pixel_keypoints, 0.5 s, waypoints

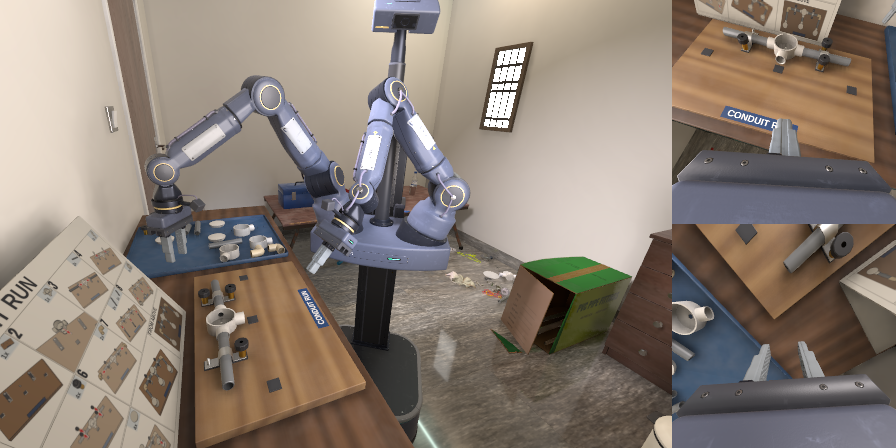R -423 78 800, -4 93 36, -16 35 -92, 39. L -59 110 762, -59 80 -10, -57 -33 75, 0. Base. Camera 478, 4 -93 -36

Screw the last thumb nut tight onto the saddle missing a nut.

R333478501348535501333550501 L504507501473560504479567497 B406439499
